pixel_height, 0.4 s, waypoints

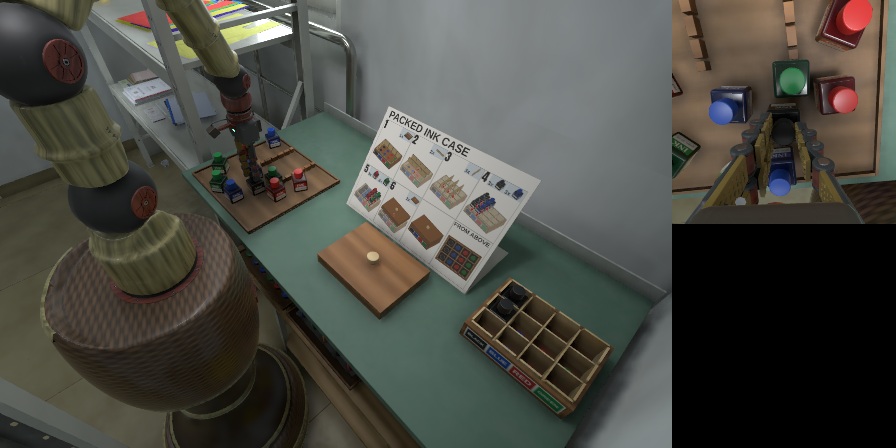R -259 636 839, -1 100 0, 60 1 -80, 26. Base. Camera 715, -1 72 70, 100 2 0

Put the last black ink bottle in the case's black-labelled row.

R251168089500500500489
